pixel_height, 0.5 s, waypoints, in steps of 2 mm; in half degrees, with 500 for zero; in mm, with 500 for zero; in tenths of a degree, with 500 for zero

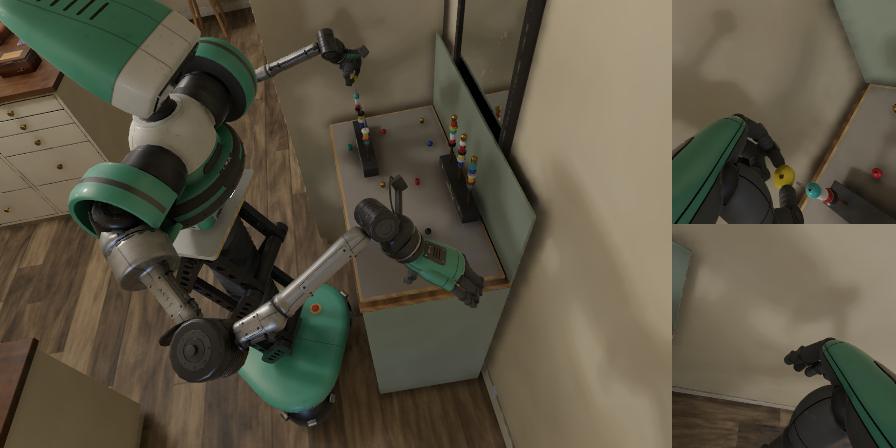R 92 707 391, 0 100 0, 97 0 -23, 96, tips 15 -12 123, 21 106 124, 4 106 125, -13 107 122, -28 104 102. L -58 820 1230, 2 100 3, -40 4 -92, 10, tips 17 -28 106, 18 -62 108, 7 -44 69, -10 -41 61, -21 -40 56. Base. Camera 1865, -11 78 61, 99 14 0

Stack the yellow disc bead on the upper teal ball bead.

R440282579 L354085512497500501499t500499500i500502499m500500501r500500500l500500500 B500500500
